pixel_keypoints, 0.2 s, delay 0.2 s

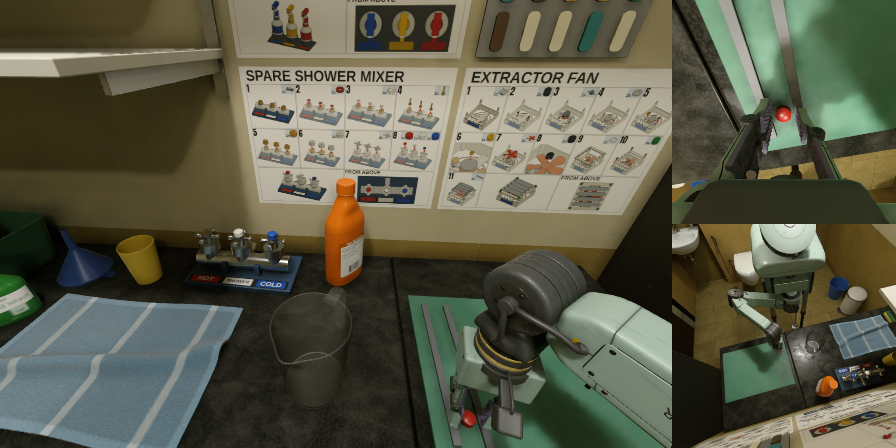R 198 274 425, 0 85 53, 95 16 -26, 31. Base. Head 10 32. Camera 492, 0 -85 -53

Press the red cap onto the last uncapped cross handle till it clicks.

R656706501621773496645784506
